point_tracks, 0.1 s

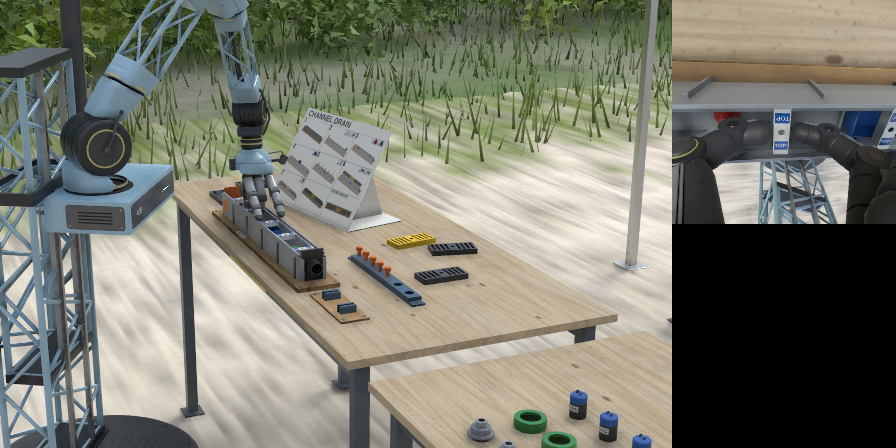R -220 -32 3006, 4 98 19, 38 16 -91, 15, tips 0 -23 157, 30 126 155, 0 16 161, -30 123 158. Base. Camera 925, 0 -96 -30
0: (251.8, 167.5, 2.983)
1: (252.1, 210.2, 3.022)
2: (256.2, 212.1, 2.990)
3: (0.000, -0.023, 0.157)
4: (0.030, 0.126, 0.155)
5: (0.000, 0.016, 0.161)
6: (-0.030, 0.123, 0.158)
base: (0.000, 0.000, 0.000)

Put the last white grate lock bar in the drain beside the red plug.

0: (251.7, 161.8, 2.979)
1: (251.0, 204.1, 3.026)
2: (257.1, 207.0, 2.978)
3: (0.000, -0.032, 0.157)
4: (0.030, 0.126, 0.156)
5: (0.000, 0.027, 0.160)
6: (-0.030, 0.124, 0.157)
